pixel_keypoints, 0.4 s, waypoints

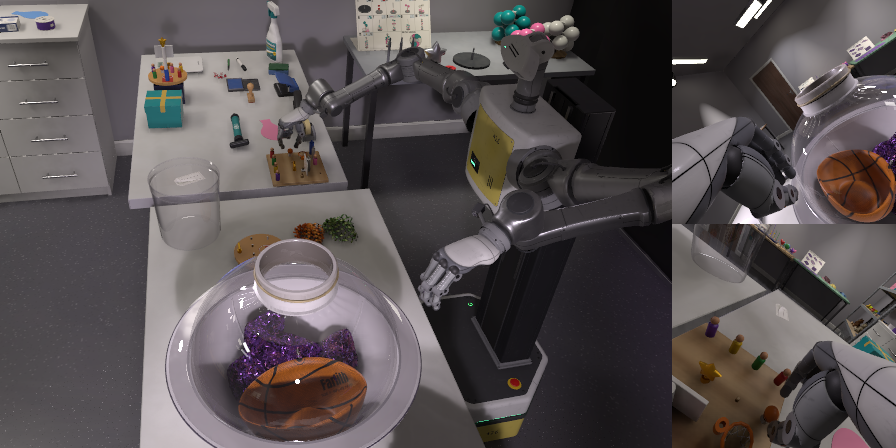R -173 -293 2208, -9 79 61, -97 6 -22, 19, tips 15 26 134, 16 76 136, 7 47 80, -11 43 71. L 184 138 1143, -40 84 37, 74 6 67, 8, tips 17 -38 134, 25 -62 136, 7 -63 135, -12 -64 131. Base. Camera 1204, 5 -78 -62

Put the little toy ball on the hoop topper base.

R454344503456386503449386504t500500500i500500500m500500500r500500500 L623528500600605502588606498t500500500i500499500m500499500r500500500 B500499500
